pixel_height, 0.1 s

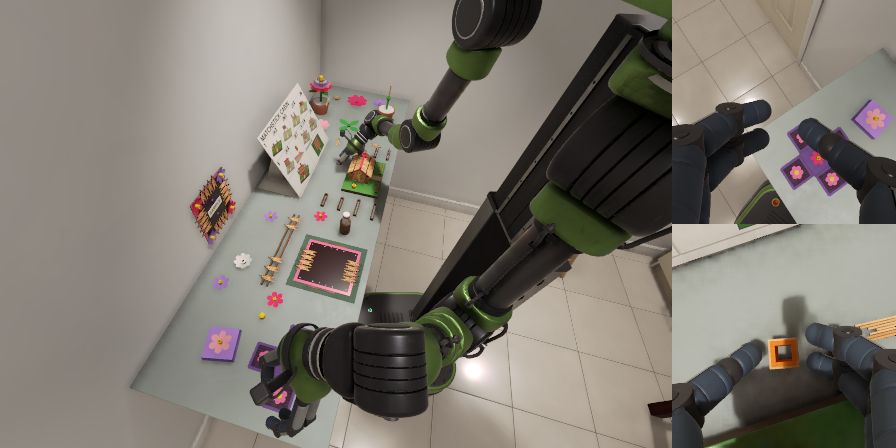R 70 907 1081, -43 87 24, 48 -1 88, 31, tips 0 -25 146, 12 24 147, -12 24 147. L -65 514 60, -42 85 -31, -59 0 81, 20, tips 0 19 145, 12 -18 147, -12 -18 147. Base. Camera 935, 4 79 61, 100 -5 0

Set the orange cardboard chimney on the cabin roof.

R340159024500500500500t500501500i500500500m500500500 L273403421500500500501t500500500i500500500m500500500 B500500500
